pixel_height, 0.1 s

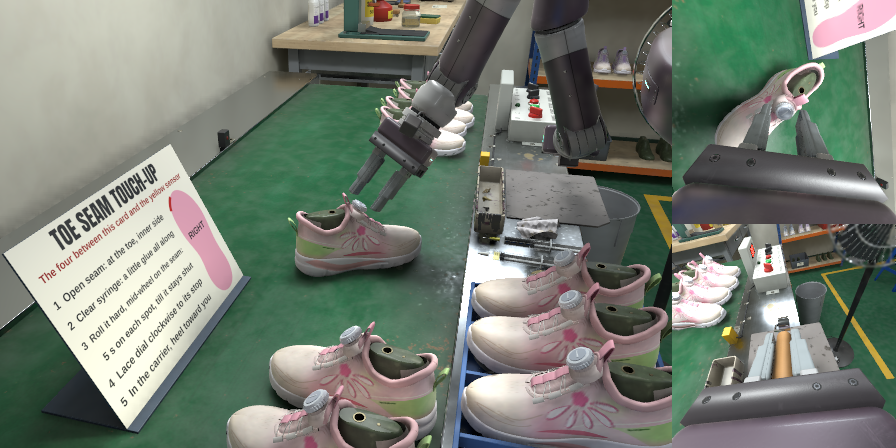R 451 400 1110, 24 41 88, 97 -2 -26, 22. L 52 403 879, -58 79 -18, -72 -40 56, 37. Base. Camera 512, 0 46 89, 100 0 0

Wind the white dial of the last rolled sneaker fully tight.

R563145112500500500490 L364199102508489503500 B500500500
